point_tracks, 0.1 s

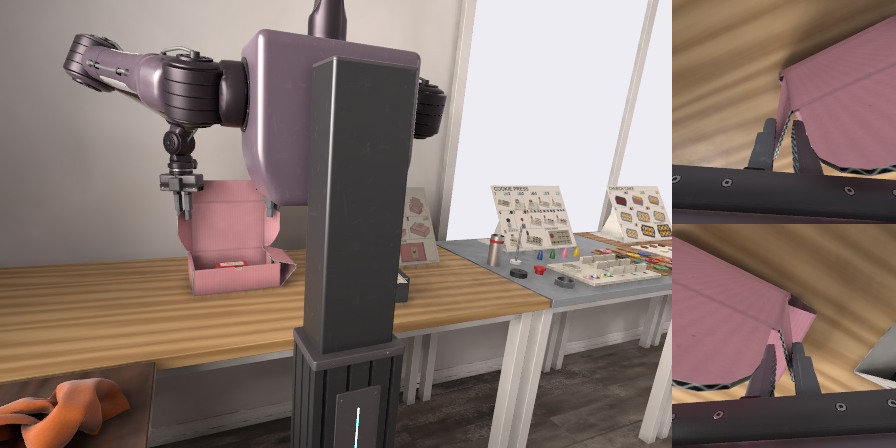R -201 -35 1232, -8 98 18, 59 -10 80, 15. L -443 -25 1130, -2 98 22, 99 4 -11, 15. Base. Camera 1261, 6 -97 -23
0: (273.8, 174.2, 1.210)
1: (267.9, 212.5, 1.218)
2: (275.8, 211.6, 1.246)
10: (180.5, 173.1, 1.104)
11: (189.0, 214.6, 1.128)
12: (177.7, 214.1, 1.132)
base: (0.000, 0.000, 0.000)

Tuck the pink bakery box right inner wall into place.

0: (274.9, 174.0, 1.217)
1: (269.4, 212.1, 1.222)
2: (276.2, 211.1, 1.253)
10: (178.5, 172.9, 1.108)
11: (187.1, 214.4, 1.128)
12: (176.6, 213.9, 1.137)
